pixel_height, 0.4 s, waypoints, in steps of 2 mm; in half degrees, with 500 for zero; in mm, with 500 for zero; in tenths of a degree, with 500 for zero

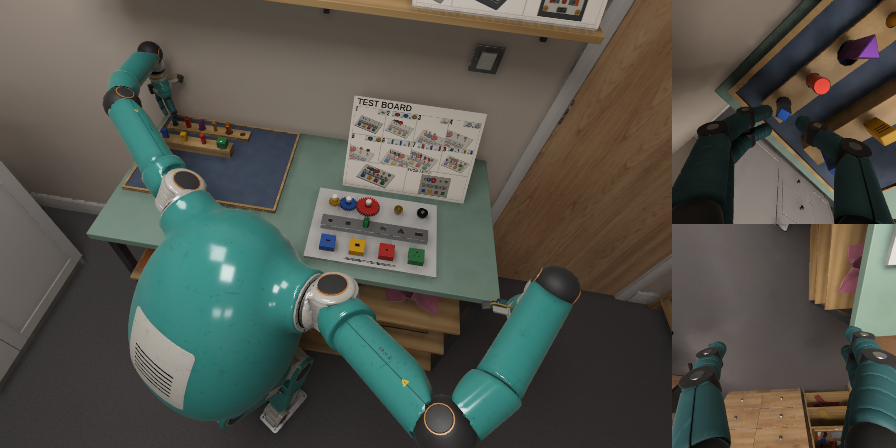R 400 811 314, 0 100 0, 17 0 99, 126, tips 0 -75 146, 12 74 147, -12 74 147. L -556 948 1189, 0 100 0, 63 0 -78, 25, tips 0 21 145, 12 -21 146, -12 -21 146. Base. Camera 1824, 4 80 60, 100 -5 0

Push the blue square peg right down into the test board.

R500337507i500500500m500500500 L171117429499501500501t500500500i500499500m500500500 B500500500
